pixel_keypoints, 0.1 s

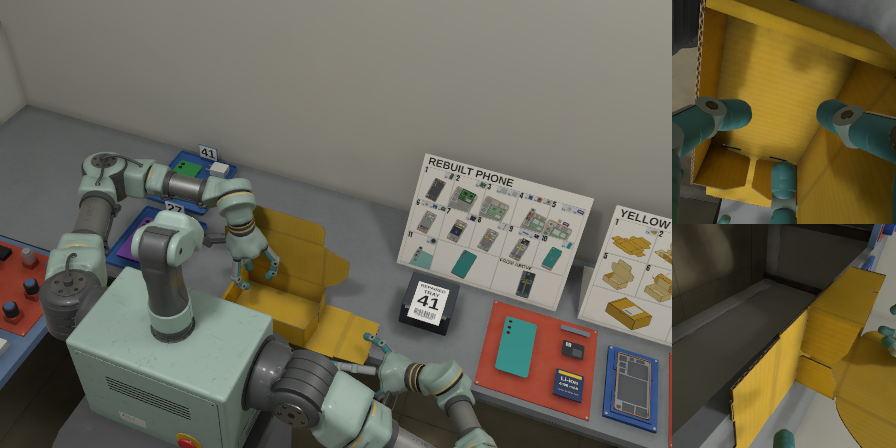R 41 322 1544, -80 -1 61, -17 -96 -24, 142, tips 0 -84 146, 73 42 145, -71 41 146. L -192 120 1615, 10 74 67, -46 -56 69, 48, tips 0 32 147, 28 -16 146, -28 -16 147. Base. Camera 2151, 6 -71 -71

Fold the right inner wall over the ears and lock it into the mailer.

R570749494533778501516689489t500503501i495497501m503498500 L413524501421566500426592501t500498500i497501500m503502499 B500500500
